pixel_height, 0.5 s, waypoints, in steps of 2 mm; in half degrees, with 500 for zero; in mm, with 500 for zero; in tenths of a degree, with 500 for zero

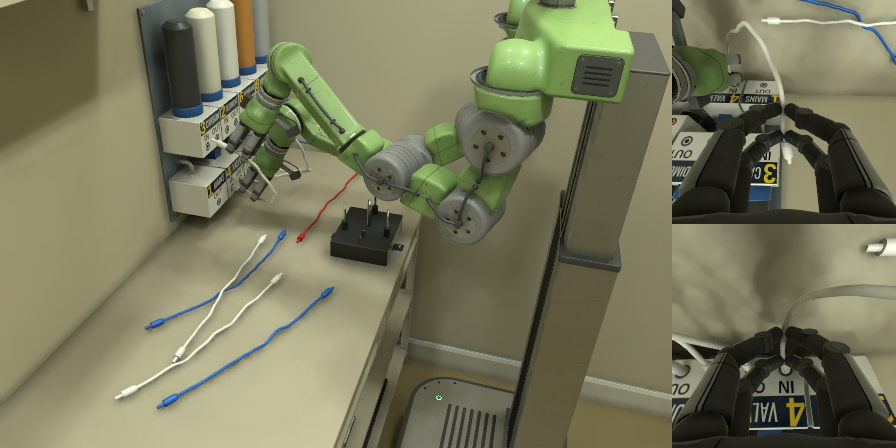R -217 794 1410, -47 87 14, -29 0 -96, 2, tips 18 -8 147, 18 9 147, -18 7 147, -18 -8 147. L -211 609 1264, -48 87 15, -30 0 -95, 1, tips 18 7 146, 18 -10 147, -18 -7 147, -18 8 147. Base. Camera 1691, 0 54 84, 100 -1 0

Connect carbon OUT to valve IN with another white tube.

R252191448501500502498t500540469i500447451m500449451r500550452 L238151540500500500499t501462470i500553452m500551451r500448451 B501500500
